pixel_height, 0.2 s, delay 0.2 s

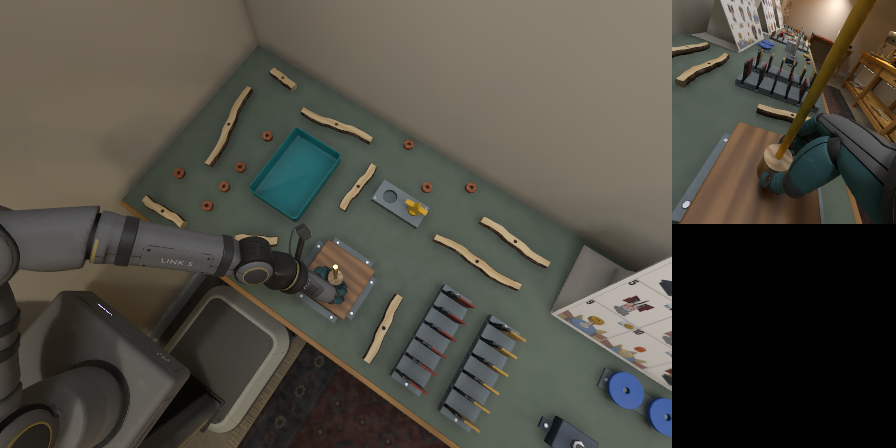R -2 671 34, 30 91 27, 64 2 -76, 25, tips 15 18 104, 19 57 105, 3 56 104. Base. Camera 729, 0 97 23, 100 0 0

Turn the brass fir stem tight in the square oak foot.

R334277059499592496484t504529490i498483494m500493497 B500500500
